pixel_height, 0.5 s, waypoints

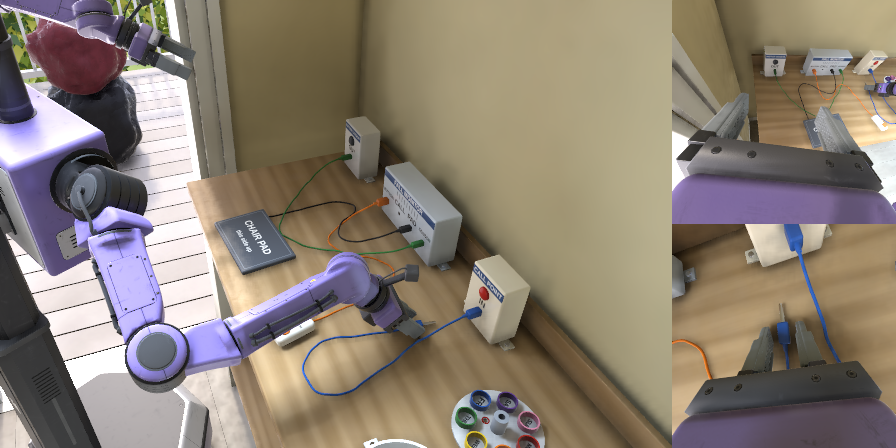R 170 832 749, 64 75 18, 27 0 -96, 34. L -332 511 1241, 86 50 10, 12 0 -99, 94. Camera 852, 1 62 79, 100 -2 0

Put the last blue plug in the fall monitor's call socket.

R412318030500500500466 L186063341
